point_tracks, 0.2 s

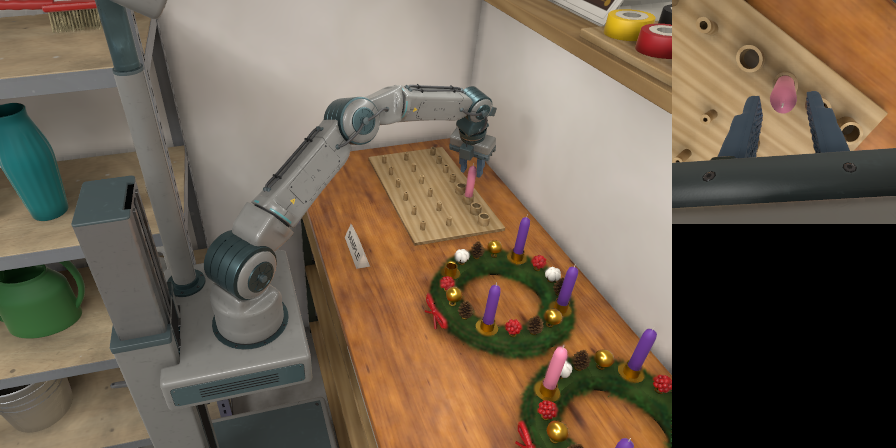R 375 -150 1463, 17 64 75, 81 35 -48, 36. Base. Camera 909, -2 -79 -61
0: (471.6, 135.7, 1.373)
1: (461.3, 165.6, 1.477)
2: (480.3, 171.7, 1.450)
base: (0.000, 0.000, 0.000)

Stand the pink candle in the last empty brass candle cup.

0: (471.5, 142.7, 1.391)
1: (461.4, 171.8, 1.495)
2: (480.1, 177.9, 1.468)
